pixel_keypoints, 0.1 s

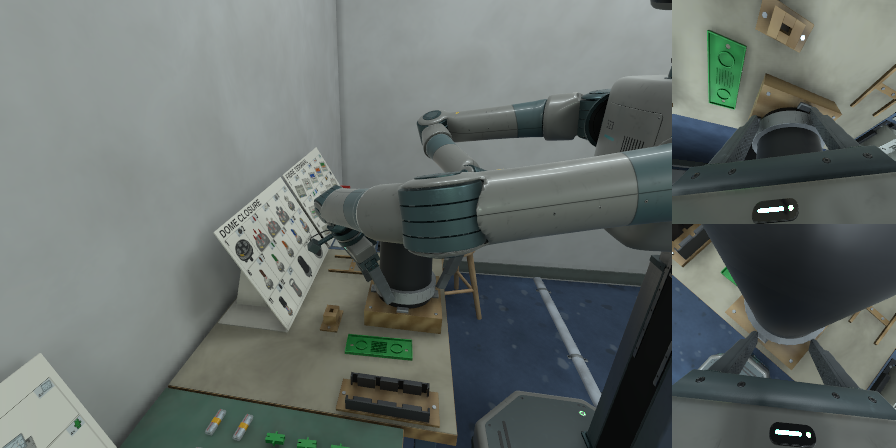R 247 129 937, -35 90 27, -35 -39 85, 96. L 106 156 891, 43 76 49, -35 -36 86, 96. Base. Camera 601, -4 -91 -41

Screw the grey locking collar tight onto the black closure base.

R619524454599600470589565473 L520527552539566529542600534 B500500500
